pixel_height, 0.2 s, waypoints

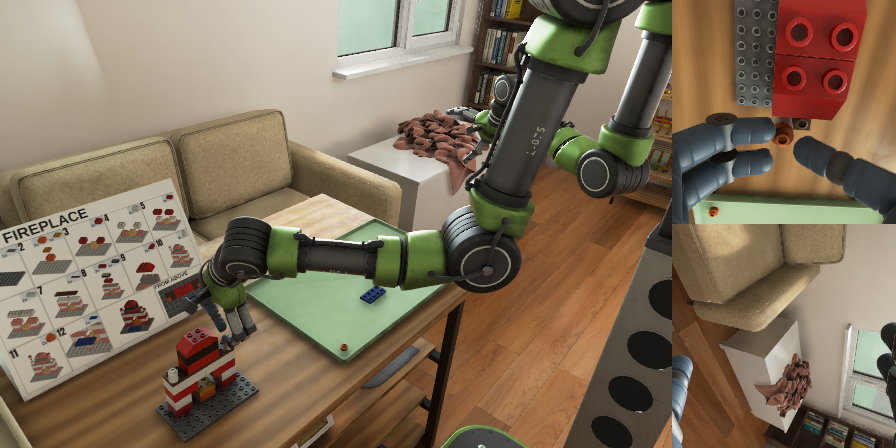R 382 482 1389, -45 50 74, -34 -86 38, 126, tips 0 -75 146, 12 74 147, -12 74 147. L -171 633 688, -1 100 2, -73 -2 68, 11, tips 0 15 129, 12 -14 130, -12 -14 130. Base. Camera 751, 2 50 87, 100 -4 0

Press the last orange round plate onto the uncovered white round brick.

R459134269500500500500t500500500i500500500m500500500 L247326125500515500506t500503500i500498500m500497500 B500500500
